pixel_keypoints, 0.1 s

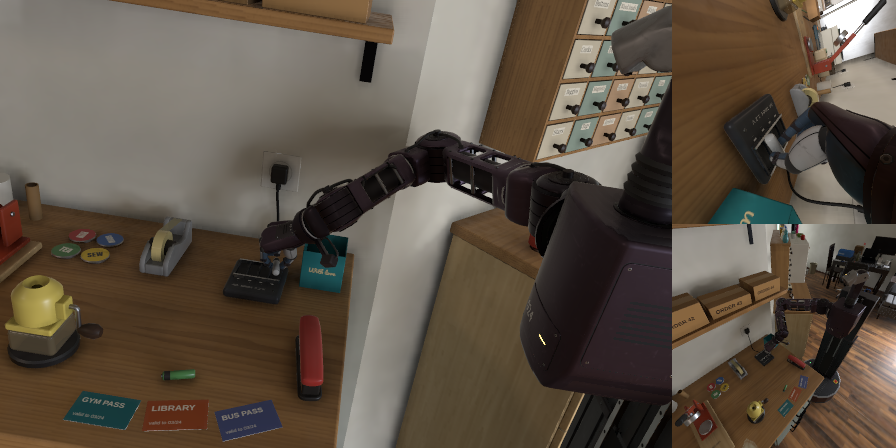R -118 78 1029, -14 58 80, -99 -10 -11, 4, tips 13 26 104, 14 48 105, 5 37 55, -8 35 49, -18 34 45. Camera 608, 14 -88 -45

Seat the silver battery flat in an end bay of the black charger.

R439506520443559518435557520t501507498i501494498m500500500r500500500l500500500
